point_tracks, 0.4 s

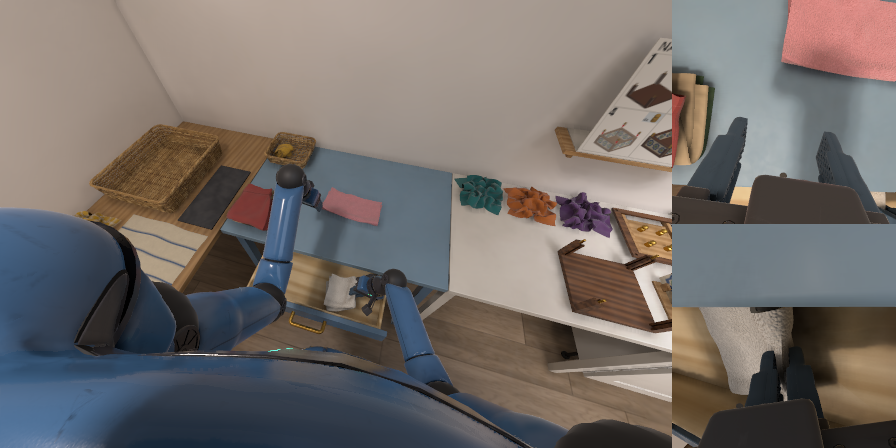R 69 257 909, -48 37 79, 84 46 29, 10. L -90 -71 852, 12 22 97, 92 35 -19, 62. Base. Camera 1610, 0 -56 -83
0: (372.6, 286.0, 0.814)
1: (350.1, 289.8, 0.905)
2: (356.7, 292.9, 0.914)
10: (300.5, 191.0, 0.736)
11: (319.8, 206.7, 0.844)
12: (299.0, 199.0, 0.860)
base: (0.000, 0.000, 0.000)

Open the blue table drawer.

0: (373.9, 288.1, 0.824)
1: (352.2, 291.8, 0.917)
2: (358.1, 294.6, 0.924)
10: (300.5, 191.1, 0.736)
11: (319.8, 206.8, 0.844)
12: (299.0, 199.1, 0.860)
